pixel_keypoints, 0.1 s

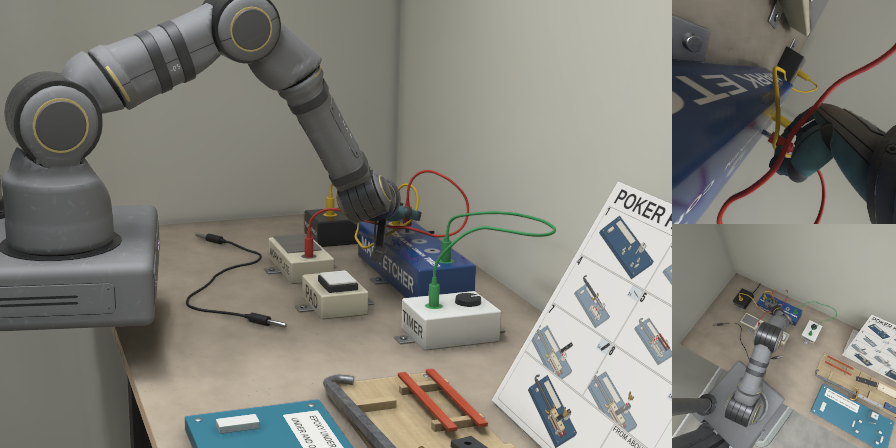R 120 -16 1782, 77 18 61, -57 -22 79, 2, tips 14 28 90, 15 48 92, 6 38 52. Base. Camera 558, 1 -96 -27

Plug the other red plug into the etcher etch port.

R517474502577497503570493501t503519490i504482487m500500501 B500500500
